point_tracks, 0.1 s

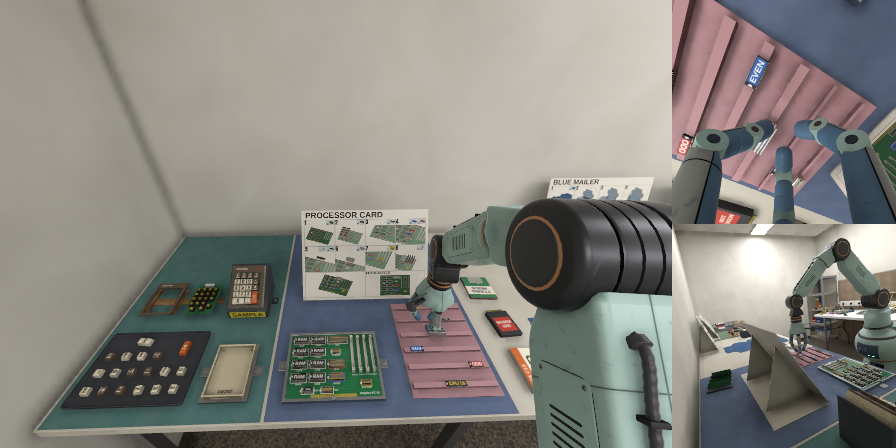R 256 271 710, -1 83 55, -3 -55 83, 24, tips 0 -20 147, 17 10 146, -17 10 147. Base. Camera 690, 0 -83 -56
0: (435.0, 289.5, 0.644)
1: (427.8, 325.3, 0.692)
2: (422.6, 311.8, 0.729)
3: (0.000, -0.020, 0.147)
4: (0.017, 0.010, 0.146)
5: (-0.017, 0.010, 0.147)
base: (0.000, 0.000, 0.000)

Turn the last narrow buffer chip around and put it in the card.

0: (449.5, 283.2, 0.662)
1: (441.6, 318.3, 0.710)
2: (435.9, 305.5, 0.747)
5: (-0.017, 0.010, 0.146)
